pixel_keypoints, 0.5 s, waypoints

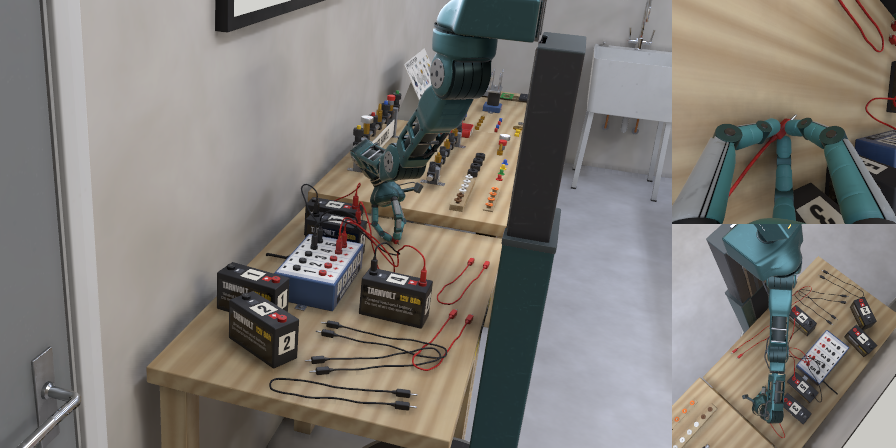R 163 31 2170, 16 97 -20, -65 -5 -76, 10, tips 0 -14 151, 9 5 151, -13 8 152. Base. Camera 888, 6 -92 -39

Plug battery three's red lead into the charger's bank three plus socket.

R550443496560504494556504497t500507497i495497499m510493495 B500500500
